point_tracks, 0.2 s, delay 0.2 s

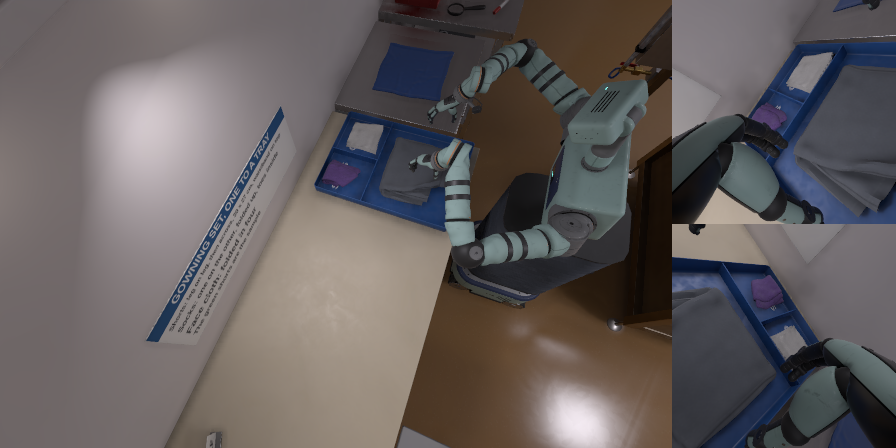R 401 -390 1212, 19 39 90, -97 -5 22, 66, tips 13 0 104, 18 79 105, 4 78 105. L 313 -182 1134, 17 43 88, 80 47 -39, 67, tips 13 1 105, 18 -79 106, 3 -78 105. Base. Camera 1213, -10 -38 -92
0: (445.2, 95.9, 1.103)
1: (453.3, 119.4, 1.202)
2: (429.5, 119.9, 1.221)
3: (0.013, 0.000, 0.104)
4: (0.018, 0.079, 0.105)
5: (0.004, 0.078, 0.105)
10: (426.3, 149.8, 1.028)
11: (434.9, 176.4, 1.117)
12: (412.8, 166.5, 1.151)
13: (0.013, 0.001, 0.105)
14: (0.018, -0.079, 0.106)
15: (0.003, -0.078, 0.105)
base: (0.000, 0.000, 0.000)

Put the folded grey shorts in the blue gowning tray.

0: (462.9, 92.1, 1.072)
1: (471.7, 115.5, 1.170)
2: (443.7, 117.9, 1.190)
3: (0.013, -0.007, 0.104)
4: (0.018, 0.085, 0.105)
5: (0.004, 0.086, 0.105)
10: (442.9, 152.5, 0.991)
11: (451.8, 181.5, 1.076)
12: (426.4, 168.0, 1.117)
13: (0.013, 0.007, 0.105)
14: (0.018, -0.086, 0.106)
15: (0.003, -0.086, 0.105)
